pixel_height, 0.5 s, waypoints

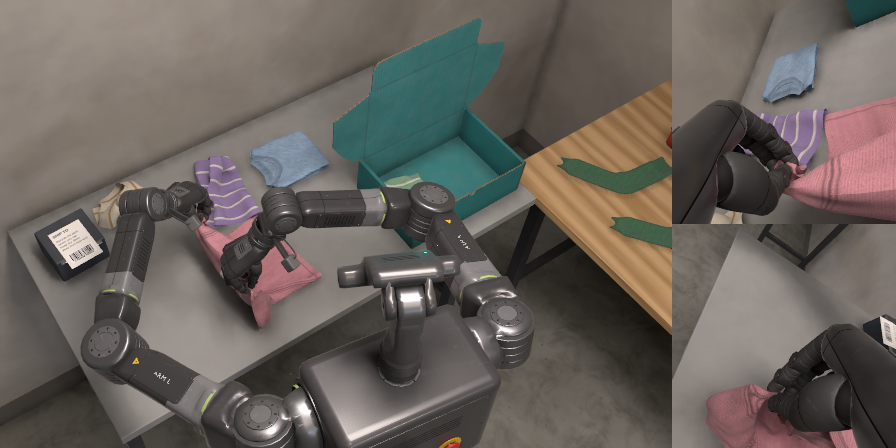R -135 1412 894, 10 99 7, -93 12 -34, 0, tips 15 42 125, 22 55 126, 5 52 126, -13 47 122, -27 49 109. L -253 1422 1070, 12 99 9, -45 14 -88, 0, tips 13 -50 119, 21 -58 126, 3 -58 125, -13 -51 122, -27 -53 109. Base. Camera 1560, 3 80 60, 100 -3 0

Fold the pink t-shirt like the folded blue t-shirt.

R227302123508511493500t507545471i497471485m500485491r500500500 L186233115498479493500t508472481i499526487m502514493r500500500l500500500 B500500500
